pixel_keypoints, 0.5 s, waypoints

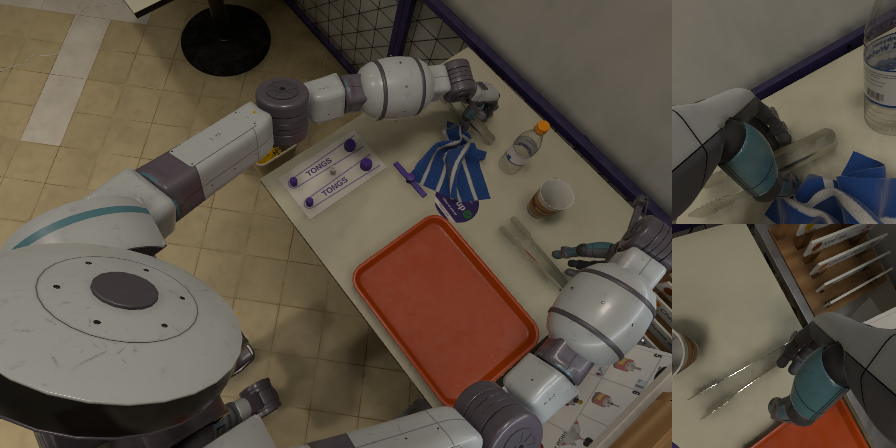R 558 90 1051, -55 5 83, 73 52 45, 46, tips 21 25 153, 34 91 155, 9 92 154. L 411 -309 1298, 4 42 91, -80 56 -22, 47, tips 21 -24 153, 34 -92 155, 9 -92 154. Base. Camera 1884, 3 -33 -94

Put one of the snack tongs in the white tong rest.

R783556500723545502735563499t500500500i500500500m500500500 L646304506628352506642338505t500497500i500505500m500504500
